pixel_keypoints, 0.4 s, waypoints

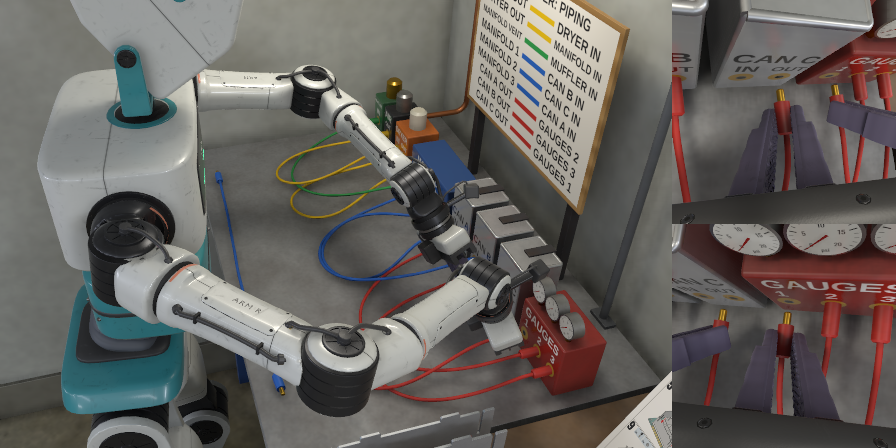R 288 193 1239, 30 42 85, 27 82 -50, 14. L 264 145 1295, 51 82 26, 25 15 -96, 14. Base. Camera 1815, 0 -79 -61

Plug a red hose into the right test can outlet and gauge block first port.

R666629507671654503676670509 L625542505658623510654619500 B500500500
